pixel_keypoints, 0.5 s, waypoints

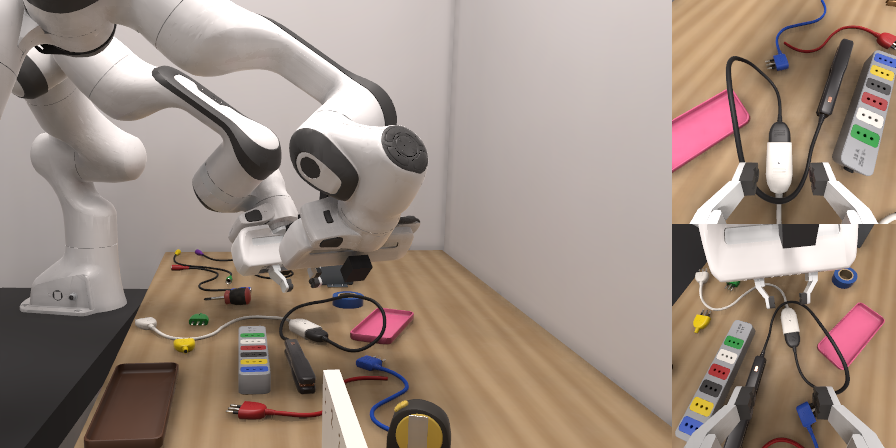R -3 68 1138, -32 58 75, 90 -6 43, 50. L -61 101 1277, 38 82 -44, -83 8 -56, 44. Camera 413, 2 -99 -17

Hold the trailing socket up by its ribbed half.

R523497500477567500516561501 L446535498
